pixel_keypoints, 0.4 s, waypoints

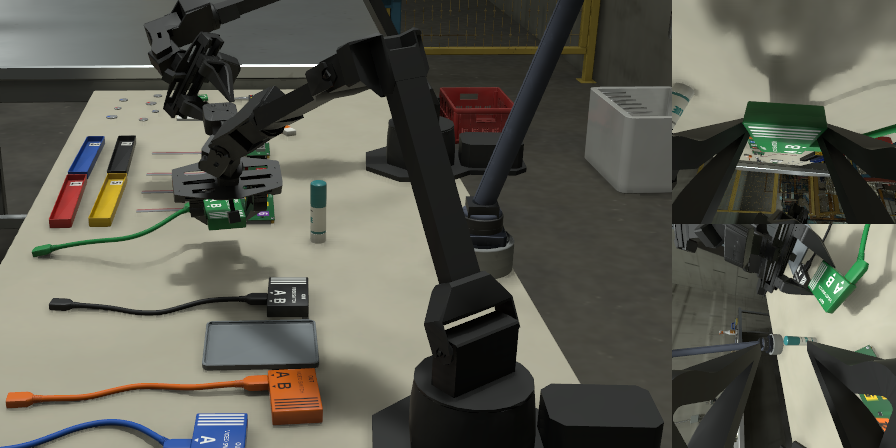R -176 -180 1616, 60 64 -49, -47 77 44, 42. L -162 -14 1513, -12 47 88, -98 9 -19, 55. Camera 618, 1 -93 -37

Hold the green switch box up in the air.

R351287494390317482382371488 L388397472372457481417449475
